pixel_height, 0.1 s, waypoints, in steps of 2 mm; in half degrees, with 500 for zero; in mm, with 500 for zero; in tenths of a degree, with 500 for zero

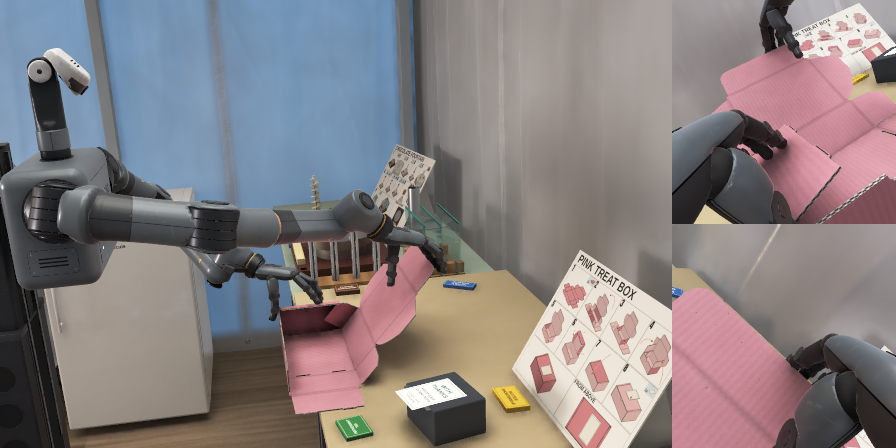R 142 582 1578, 17 98 5, 94 -17 30, 96, tips 17 -11 122, 29 107 123, 6 105 125, -18 105 121. L -143 697 1689, 34 90 -28, -93 36 3, 96, tips 16 18 118, 29 -104 124, 6 -105 125, -18 -105 121. Base. Camera 1562, -2 28 96, 100 6 0

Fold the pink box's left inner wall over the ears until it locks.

R377263504500498501500t500500500i499496501m500500500r500500500 L296308431500499500500t500498501i500501501m500503501r500499500 B500500500
